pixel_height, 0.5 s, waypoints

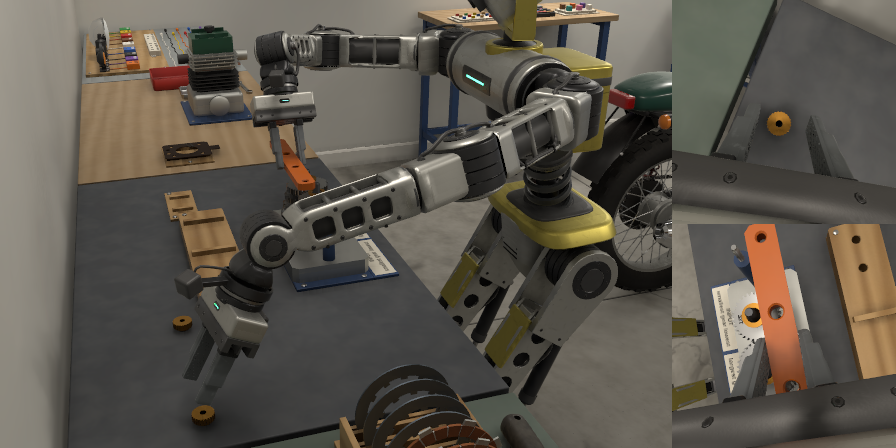R -89 469 1284, 14 87 -48, -96 0 -28, 30. L -183 585 784, -45 87 -22, -45 0 90, 48. Base. Camera 648, -1 42 91, 100 1 0

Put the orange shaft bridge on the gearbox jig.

R310161178500500499470 L198381063
